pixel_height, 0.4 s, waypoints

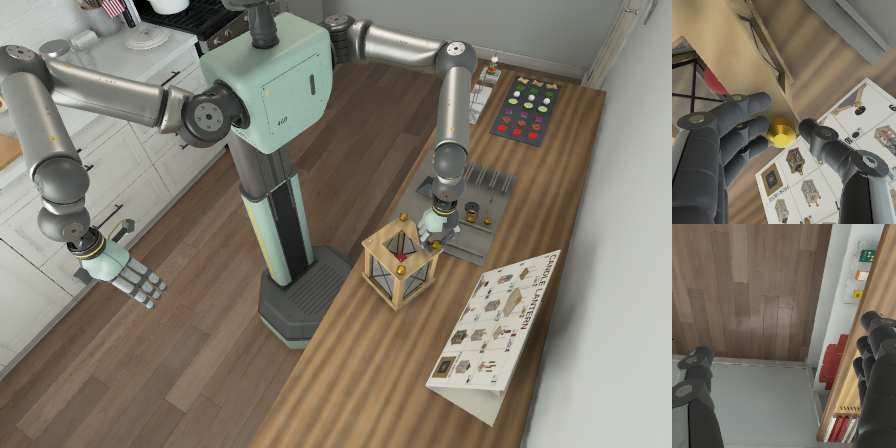R -505 765 431, 0 100 0, 94 -1 -33, 126, tips 0 -75 145, 23 74 147, 0 74 147, -23 74 147. L 229 966 659, 0 100 0, 100 0 5, 26, tips 0 23 145, 23 -20 147, 0 -21 147, -23 -21 147. Base. Camera 1188, -5 80 60, 100 6 0

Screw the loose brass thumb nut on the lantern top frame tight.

R127284423i500500500m500500500r500500500 L433241221500394501499t500500500i500500499m500499500r500500500 B500499500
